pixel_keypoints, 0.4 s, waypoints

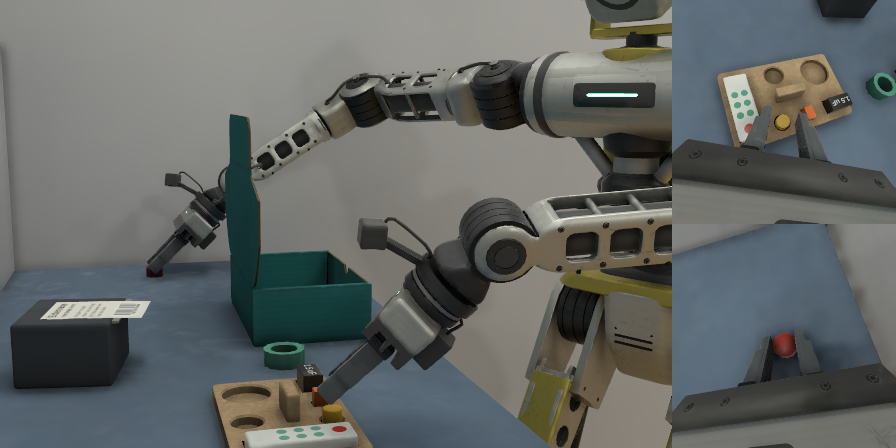R -330 72 1482, -69 72 -6, -25 -15 96, 28. L 2 153 785, -69 67 29, 26 -15 95, 32. Base. Camera 329, 0 -99 -16

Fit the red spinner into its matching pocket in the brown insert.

R366487500321559509320555491 L627581454534697449527726437 B500500500
